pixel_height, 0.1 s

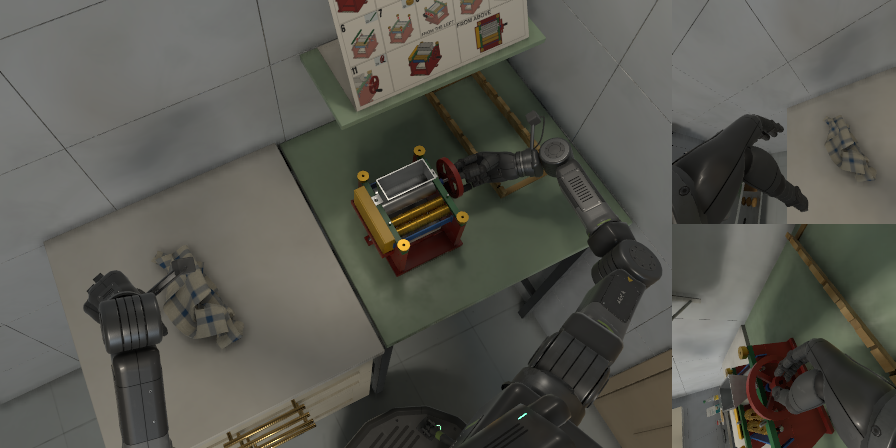R 240 1218 678, -91 -1 -42, -30 71 63, 13, tips 16 32 124, 24 59 126, 7 60 125, -10 43 56, -22 42 51. L -358 941 285, 0 100 0, 74 0 -67, 96, tips 15 12 123, 21 -106 124, 4 -106 125, -13 -107 122, -28 -104 102. Base. Camera 1329, -3 91 42, 100 3 0

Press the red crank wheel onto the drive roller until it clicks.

R456174112500500500488t503527489i497485494m499489495r500500500l500500500 L137306388t500500500 B500500500
